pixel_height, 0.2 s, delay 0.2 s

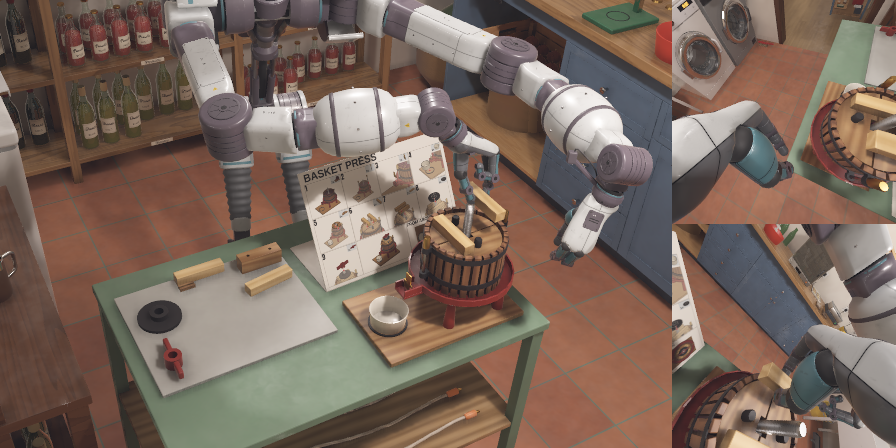R 361 1159 1588, 15 95 -27, 88 0 47, 11, tips 21 36 153, 24 78 155, 9 56 79. L 526 1204 1452, -15 85 50, 28 -45 85, 3, tips 21 -41 153, 24 -76 155, 9 -54 93. Base. Camera 1449, 2 62 78, 100 -3 0

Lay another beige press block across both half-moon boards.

R476209258499500499489t503523493i504477492m500500500 L557246246500500500501t500500500i500500500m500499499 B500500500
